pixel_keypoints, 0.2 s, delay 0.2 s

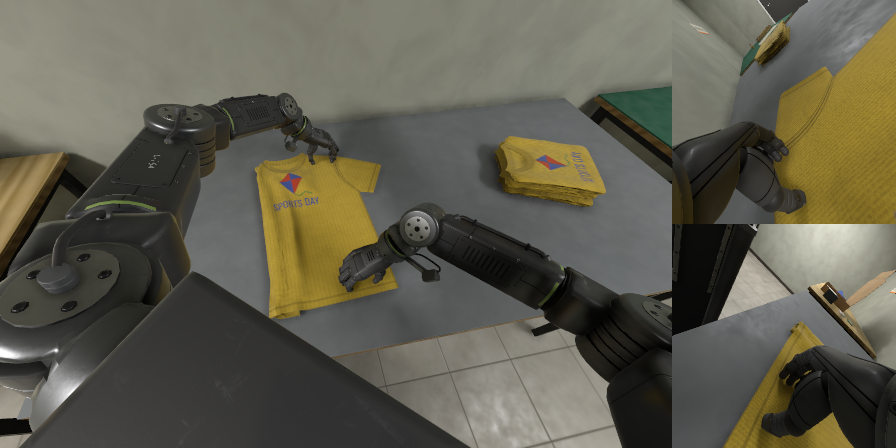R 59 130 575, 0 57 82, -97 20 -14, 46, tips 13 10 104, 18 69 105, 3 69 106, -11 69 102, -24 70 91. L -42 -195 802, -1 51 86, -97 20 -14, 45, tips 12 -10 104, 18 -68 105, 4 -68 105, -11 -69 102, -23 -71 92. Base. Head 30 55. Camera 561, 0 -57 -82

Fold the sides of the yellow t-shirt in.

R531550506541583506509594505t500499500i500500500r500500500l500500500 L484357504473407503497402505t501500500i500500500m500500500r500500500l500501500 B500500500
